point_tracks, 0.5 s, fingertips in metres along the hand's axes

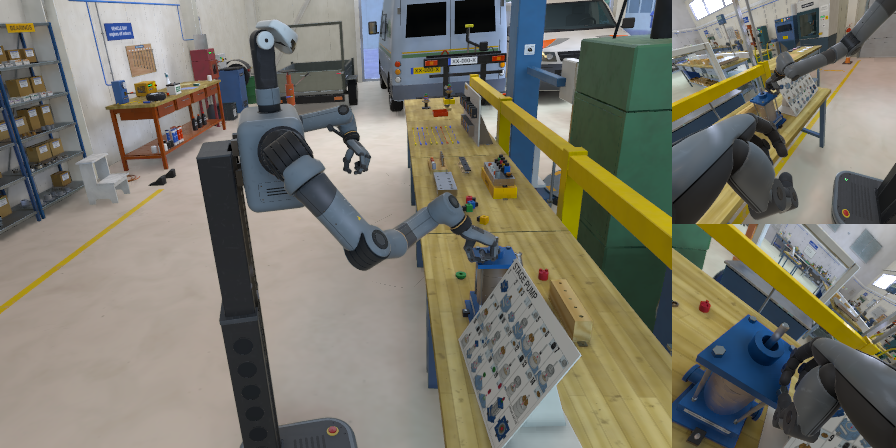R 448 117 1503, 14 92 37, 98 -6 -21, 2, tips 17 32 107, 25 57 108, 6 44 75, -13 40 67. L 64 -186 1856, -22 97 5, -75 -20 63, 10, tips 18 -28 108, 26 -65 109, 6 -44 74, -13 -40 67. Base. Camera 933, -7 -92 -38
0: (481.2, 225.2, 1.459)
1: (478.7, 261.7, 1.505)
2: (486.2, 261.3, 1.500)
3 thumb: (0.017, 0.032, 0.107)
4 index: (0.025, 0.057, 0.108)
5 middle: (0.006, 0.044, 0.075)
6 ring: (-0.013, 0.040, 0.067)
10: (359.3, 142.1, 1.850)
11: (349.1, 172.9, 1.866)
12: (355.2, 174.1, 1.847)
13 thumb: (0.018, -0.028, 0.108)
14 index: (0.026, -0.065, 0.109)
15 middle: (0.006, -0.044, 0.074)
16 ring: (-0.013, -0.040, 0.067)
base: (0.000, 0.000, 0.000)

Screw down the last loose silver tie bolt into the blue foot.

0: (480.8, 224.2, 1.464)
1: (478.8, 260.4, 1.511)
2: (483.6, 262.4, 1.494)
3 thumb: (0.018, 0.038, 0.104)
4 index: (0.025, 0.052, 0.105)
5 middle: (0.006, 0.044, 0.073)
6 ring: (-0.013, 0.040, 0.065)
10: (359.4, 142.1, 1.850)
11: (349.1, 172.9, 1.866)
12: (355.3, 174.1, 1.846)
16 ring: (-0.013, -0.040, 0.066)
